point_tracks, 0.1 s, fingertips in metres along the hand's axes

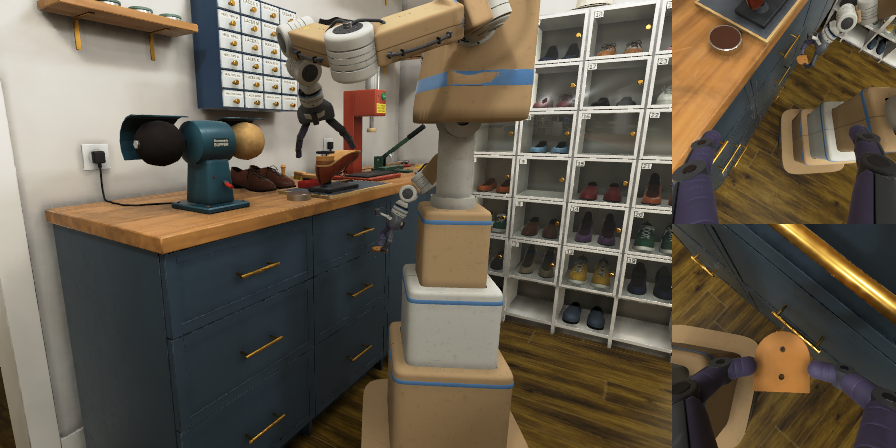R 169 94 1618, -44 88 17, -6 -21 98, 46, tips 0 -33 132, 0 29 131. L -30 -204 1140, 19 66 73, 98 -14 -12, 126, tips 0 75 146, 0 -74 147. Base. Camera 1135, 0 -98 -22
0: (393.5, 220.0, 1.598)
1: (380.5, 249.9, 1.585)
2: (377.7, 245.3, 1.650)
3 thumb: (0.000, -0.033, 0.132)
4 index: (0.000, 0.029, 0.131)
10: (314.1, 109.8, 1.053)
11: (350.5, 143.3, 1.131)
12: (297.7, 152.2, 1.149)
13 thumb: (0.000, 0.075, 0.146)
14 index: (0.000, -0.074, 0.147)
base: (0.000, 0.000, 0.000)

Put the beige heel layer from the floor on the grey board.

0: (393.3, 220.0, 1.598)
1: (379.9, 249.4, 1.593)
2: (377.8, 245.8, 1.643)
3 thumb: (0.000, -0.023, 0.128)
4 index: (0.000, 0.011, 0.123)
10: (313.7, 109.8, 1.054)
11: (350.2, 143.3, 1.132)
12: (297.4, 152.2, 1.150)
14 index: (0.000, -0.075, 0.147)
base: (0.013, -0.002, -0.085)
